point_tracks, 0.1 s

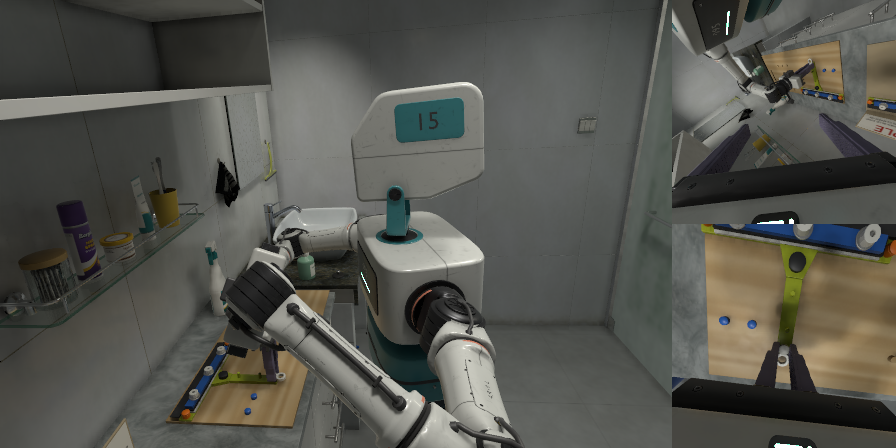R -171 402 1101, 6 94 34, 12 -34 93, 18. L -146 130 698, -24 19 95, -27 93 -26, 128. Base. Camera 765, -7 -94 -33
0: (266.7, 334.3, 1.061)
1: (269.8, 377.0, 1.084)
2: (273.6, 367.4, 1.119)
10: (253.4, 297.3, 0.584)
11: (235.3, 342.2, 0.679)
12: (263.1, 257.6, 0.717)
base: (0.000, 0.000, 0.000)

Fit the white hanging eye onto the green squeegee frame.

0: (267.1, 337.0, 1.064)
1: (270.6, 378.2, 1.090)
2: (273.5, 370.9, 1.117)
10: (253.4, 297.4, 0.584)
11: (235.2, 342.3, 0.679)
12: (263.1, 257.7, 0.717)
